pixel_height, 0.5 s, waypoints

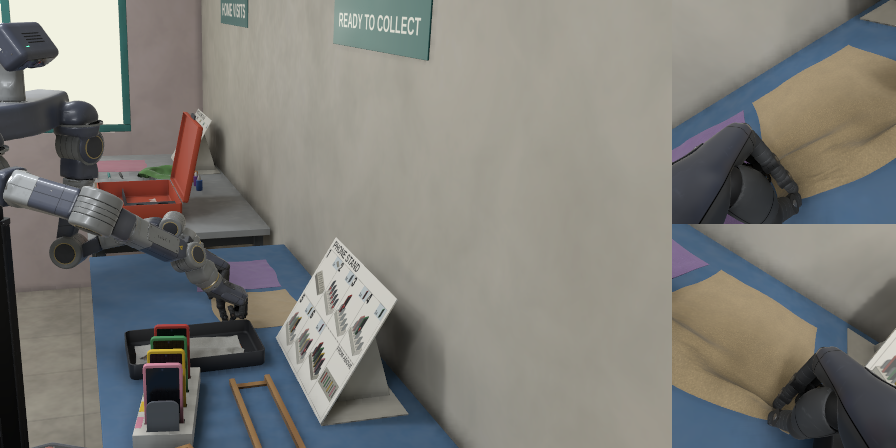R -247 804 1821, -4 99 16, 95 -1 32, 0, tips 15 34 127, 17 49 125, 6 44 74, -10 41 66, -21 39 60. L -310 806 2006, 7 98 -16, -95 2 -31, 0, tips 16 -27 123, 19 -37 120, 6 -43 67, -10 -40 60, -21 -40 54. Base. Camera 820, 1 28 96, 100 -4 0

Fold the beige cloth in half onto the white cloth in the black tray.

R231320013501500498501t501524492i502487494m500500497r499500496l501500497 L216291020501500498526t499513502i495458506m500500507r500499506l500501505 B500500500
